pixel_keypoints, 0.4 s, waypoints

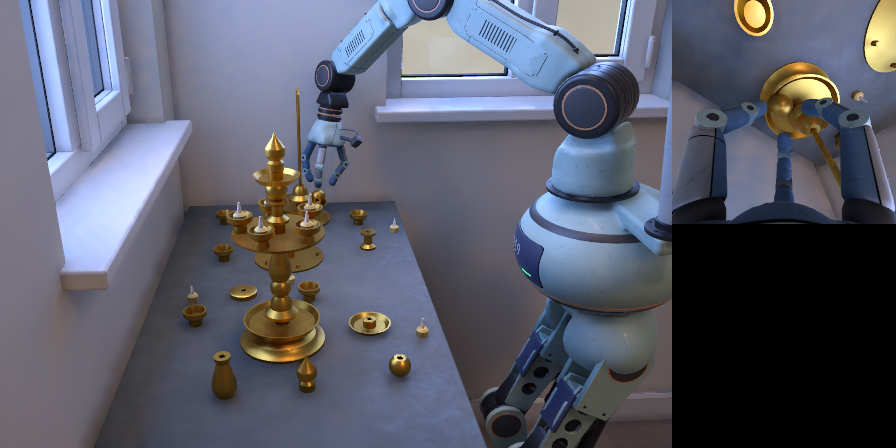R -38 -110 1666, -14 95 29, -92 -2 -40, 46, tips 0 -31 147, 27 16 146, -27 16 146. Base. Camera 648, -1 -92 -39

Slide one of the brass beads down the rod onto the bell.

R489382509493452508471451510i500500500m500500500
